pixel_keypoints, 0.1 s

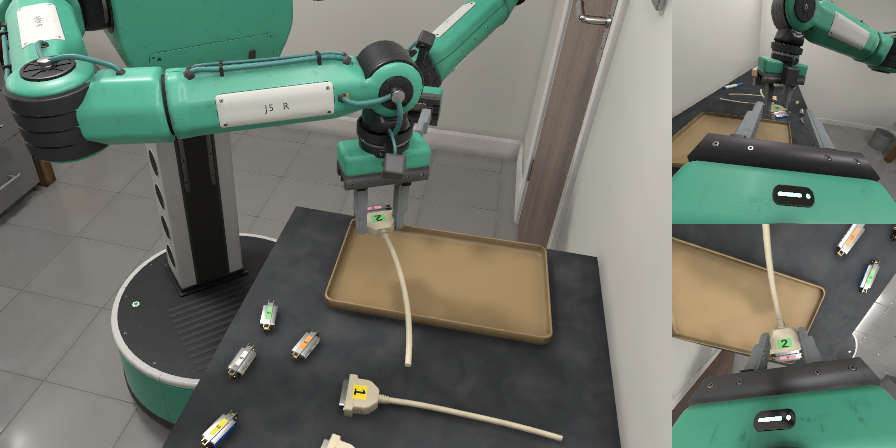R 60 -4 834, 0 80 61, -97 14 -18, 41. L 89 -142 911, -26 57 -78, -97 -17 20, 60. Camera 609, 2 -80 -60

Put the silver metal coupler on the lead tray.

R551396521561497526531515514 L572301506533343507585353507
